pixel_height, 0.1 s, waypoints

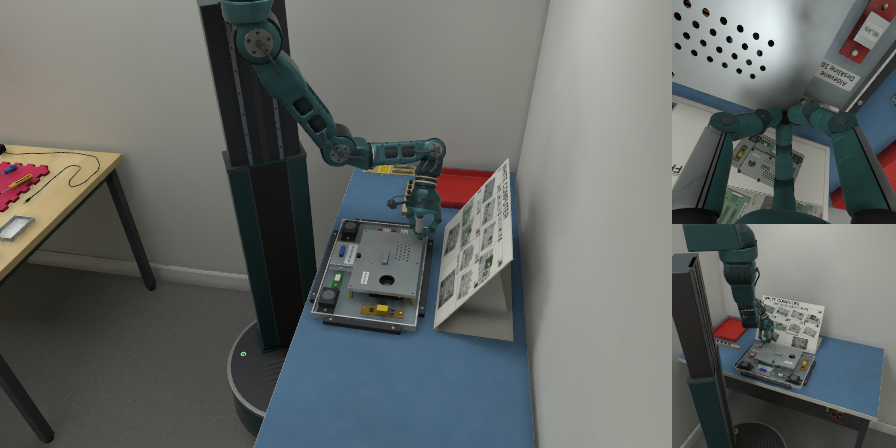R 201 974 1189, 1 100 0, 33 0 94, 8, tips 0 -11 151, 12 7 151, -10 6 151. Base. Camera 1043, -3 62 79, 100 5 0

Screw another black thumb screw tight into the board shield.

R421232069500480501505t500498500i503502500m497502500 B500500500
